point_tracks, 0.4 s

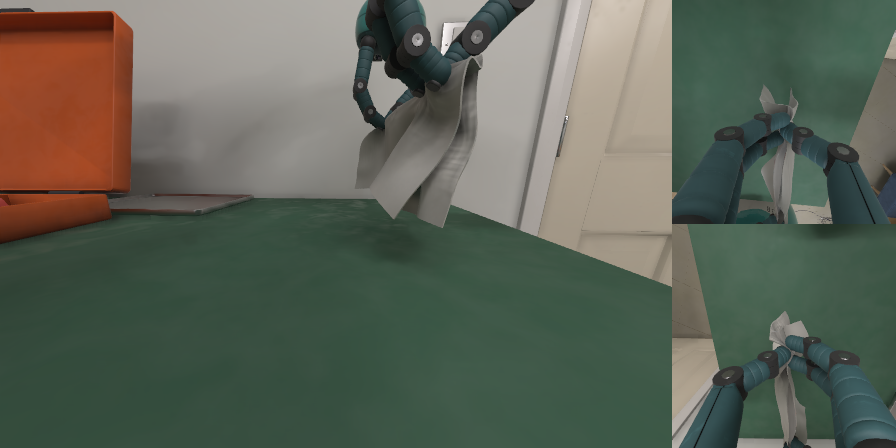R 73 -105 151, 0 97 25, -100 0 -1, 0, tips 0 -1 143, 12 9 146, -12 11 144. L 70 -147 320, -1 97 25, 100 1 2, 0, tips 0 5 143, 12 -2 144, -12 -6 145. Base. Head 12 14. Camera 981, 0 -97 -25
0: (469.9, -185.4, 0.121)
1: (458.5, 67.5, 0.151)
2: (428.8, 67.5, 0.151)
3: (0.000, -0.001, 0.143)
4: (0.012, 0.009, 0.146)
5: (-0.012, 0.011, 0.144)
10: (389.9, 19.3, 0.290)
11: (390.7, 119.9, 0.320)
12: (376.8, 119.6, 0.320)
13: (0.000, 0.005, 0.143)
14: (0.012, -0.002, 0.144)
15: (-0.012, -0.006, 0.145)
base: (0.000, 0.000, 0.000)
head: (0.202, 0.248)

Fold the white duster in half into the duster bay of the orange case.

0: (468.4, -185.8, 0.121)
1: (457.5, 67.3, 0.151)
2: (427.8, 67.3, 0.151)
3: (0.000, 0.016, 0.131)
4: (0.012, -0.011, 0.136)
5: (-0.012, 0.000, 0.138)
10: (389.3, 19.3, 0.290)
11: (390.3, 119.8, 0.320)
12: (376.3, 119.6, 0.320)
13: (0.000, -0.014, 0.131)
14: (0.012, 0.011, 0.137)
15: (-0.012, 0.010, 0.137)
base: (-0.018, 0.046, -0.005)
